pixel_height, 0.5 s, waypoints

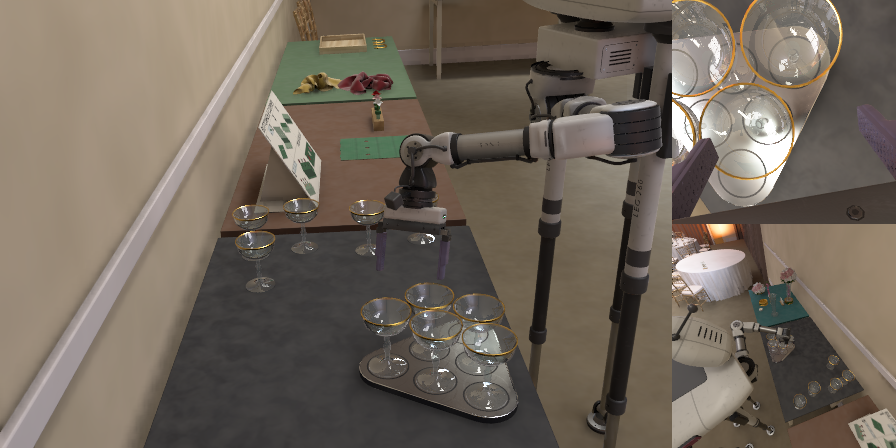R 107 640 1138, -13 94 -33, -92 1 39, 110. Base. Camera 826, -2 43 90, 100 6 0

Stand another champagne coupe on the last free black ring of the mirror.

R383224191504567497500 B500500500
